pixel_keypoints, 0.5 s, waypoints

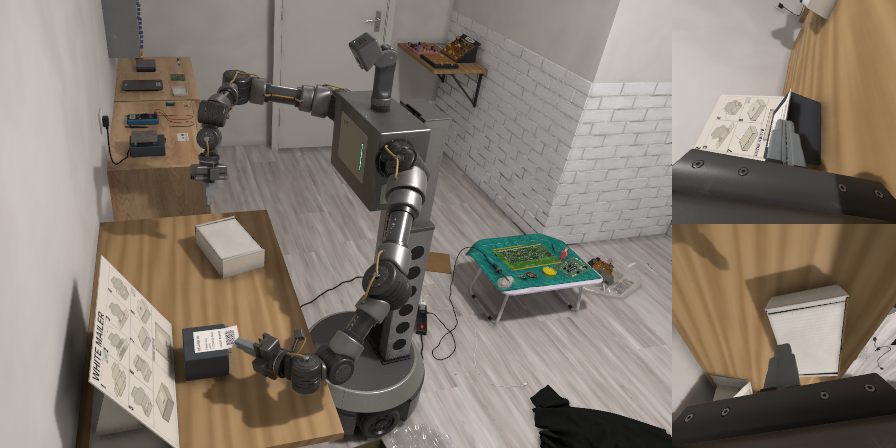R -422 -76 1878, -7 97 25, 81 -9 58, 0. L -245 307 1462, -83 -24 50, 11 81 58, 0. Base. Camera 1139, 8 -84 -53

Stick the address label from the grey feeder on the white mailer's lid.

R373411500368464498376464501 L441680481405660483404652483 B500500500
